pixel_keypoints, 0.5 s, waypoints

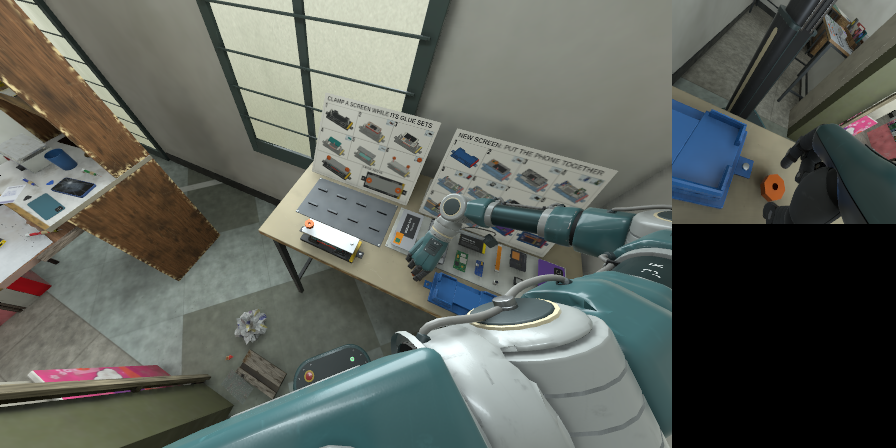R 260 142 687, 1 54 84, -65 64 -41, 27, tips 15 18 124, 15 76 126, 6 43 74, -10 40 66, -21 39 59. Base. Head -18 57. Camera 692, 0 -54 -84

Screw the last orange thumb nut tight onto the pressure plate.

R593545527586561523574579522t500500500m500500499r500500500l500500500 B500500500
